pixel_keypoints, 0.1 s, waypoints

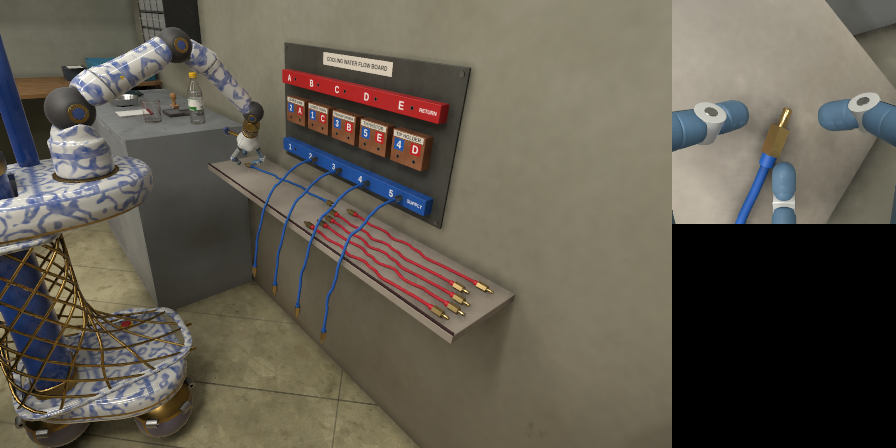R -361 -257 1601, -28 54 79, 68 -48 56, 52, tips 0 -35 137, 29 17 136, -29 17 136. Base. Camera 1314, 4 -89 -46

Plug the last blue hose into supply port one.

R415372501406407502416399497t500507496i491495497m509495497 B500500500
